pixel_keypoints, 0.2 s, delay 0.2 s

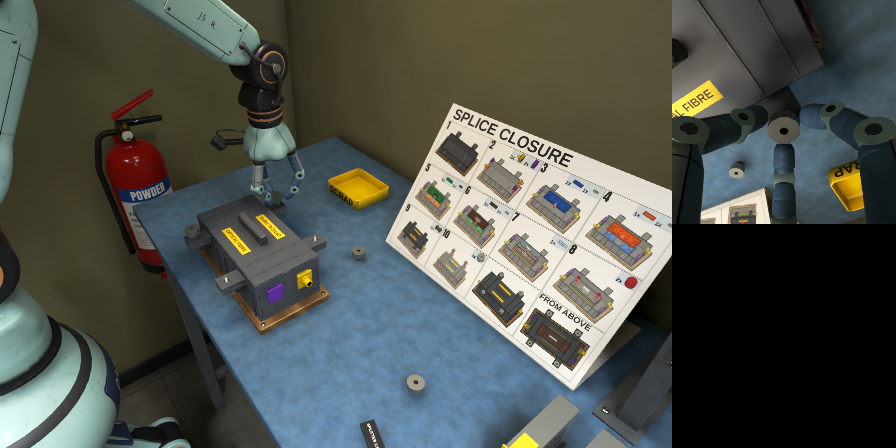R -120 -61 861, 2 80 60, 42 -55 72, 29, tips 0 -23 146, 20 11 147, -20 11 146. Base. Camera 581, -2 -80 -60

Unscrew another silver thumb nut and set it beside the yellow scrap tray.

R431369500424455517452450484t500500500i500500500m500500500 B500500500
